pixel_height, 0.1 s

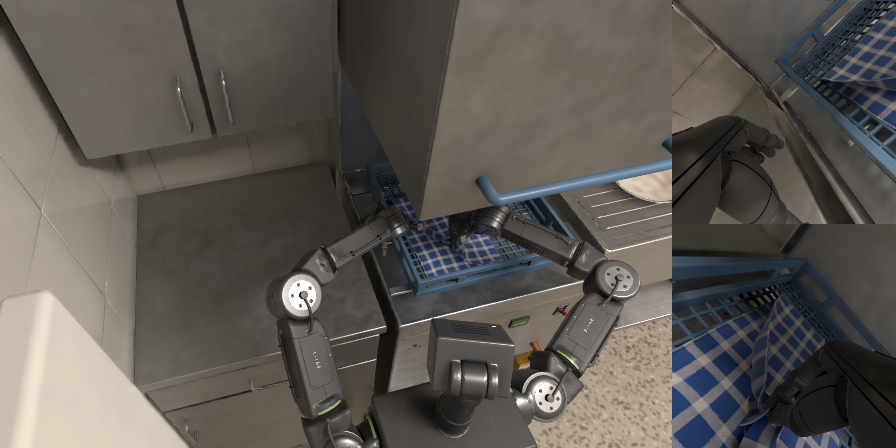R 325 1059 845, 0 100 0, -42 0 91, 0, tips 11 34 105, 18 42 106, 2 43 107, -10 39 103, -23 40 92. L 99 997 796, 0 100 0, 25 0 -97, 81, tips 13 10 103, 18 -89 104, 3 -90 105, -11 -90 102, -24 -88 86. Camera 1188, -1 76 65, 100 1 0

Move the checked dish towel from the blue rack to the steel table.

R458234122500500500500t509542471i496474485m503485491r500500500l500500500 L377237191500500500500
